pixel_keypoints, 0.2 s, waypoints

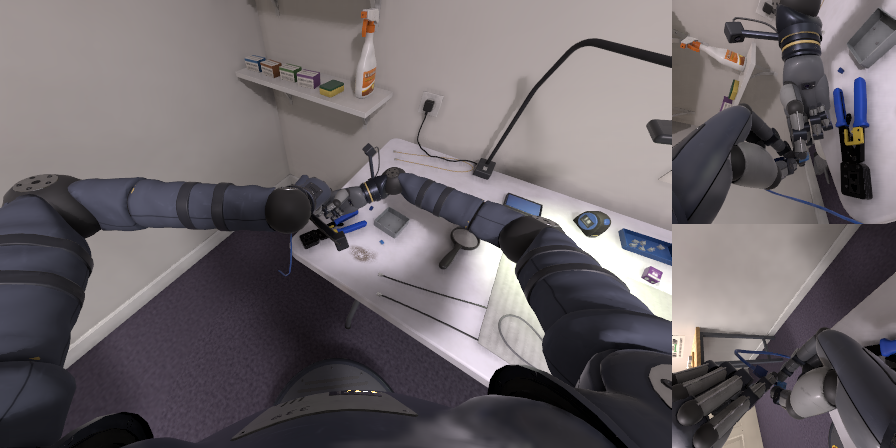R -50 -28 588, -71 55 -45, -57 -8 81, 0, tips 15 36 124, 16 56 126, 7 45 65, -10 42 57, -22 41 53. L -61 -39 572, -27 28 92, -53 76 -38, 0, tips 16 -40 124, 19 -52 126, 6 -45 63, -10 -43 56, -22 -42 51. Base. Head -6 52. Camera 1319, 0 -62 -78

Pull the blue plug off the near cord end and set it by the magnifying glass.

R514456511486489512482488512t501507498i501494498m500500500r501499501l500500500 L485447499473480499478472499t502492497i500509496m500500501r500500501l500500499 B500500500
